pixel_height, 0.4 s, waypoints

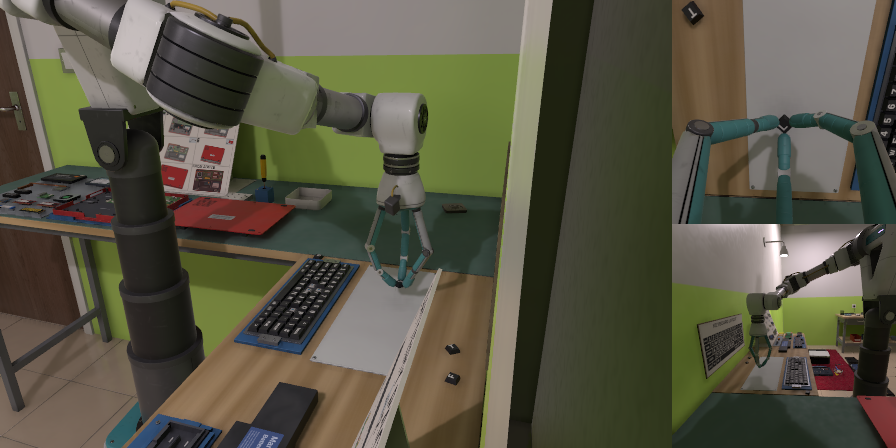R 105 427 806, 1 100 0, -69 1 73, 14, tips 0 -13 199, 12 7 199, -12 7 199. Base. Camera 474, -1 37 93, 100 3 0

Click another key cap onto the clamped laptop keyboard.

R320287046499437501486t500501500i497499499m502499499 B500500500
